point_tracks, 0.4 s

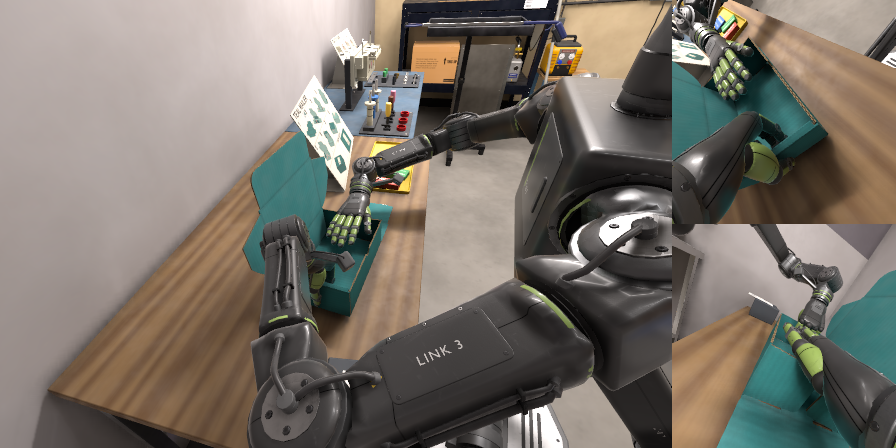R 62 54 833, 3 99 12, -38 12 -92, 30, tips 55 104 75, 26 143 97, 4 154 102, -18 145 97, -40 123 85. L -36 160 691, -5 89 44, -41 39 -83, 4, tips 16 -35 123, 22 -55 123, 5 -54 123, -10 -45 60, -21 -42 52. Base. Camera 592, -5 -77 -63
0: (357.7, 197.9, 0.818)
1: (361.4, 241.7, 0.856)
2: (355.5, 245.2, 0.810)
3: (0.055, 0.104, 0.075)
4: (0.026, 0.143, 0.097)
5: (0.004, 0.154, 0.102)
6: (-0.018, 0.145, 0.097)
7: (-0.040, 0.123, 0.085)
10: (320.6, 249.1, 0.638)
11: (316.3, 299.3, 0.681)
12: (321.3, 292.9, 0.701)
13: (0.016, -0.035, 0.123)
14: (0.022, -0.055, 0.123)
15: (0.005, -0.054, 0.123)
16: (-0.010, -0.045, 0.060)
17: (-0.021, -0.042, 0.052)
base: (0.000, 0.000, 0.000)

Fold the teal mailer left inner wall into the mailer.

0: (358.4, 199.0, 0.820)
1: (362.1, 242.8, 0.857)
2: (356.2, 246.2, 0.811)
3: (0.058, 0.103, 0.075)
5: (0.004, 0.153, 0.102)
6: (-0.017, 0.144, 0.098)
10: (320.6, 251.6, 0.643)
11: (316.9, 300.5, 0.688)
12: (320.9, 295.2, 0.705)
13: (0.017, -0.049, 0.118)
14: (0.022, -0.056, 0.123)
15: (0.006, -0.052, 0.122)
16: (-0.010, -0.044, 0.058)
17: (-0.021, -0.042, 0.051)
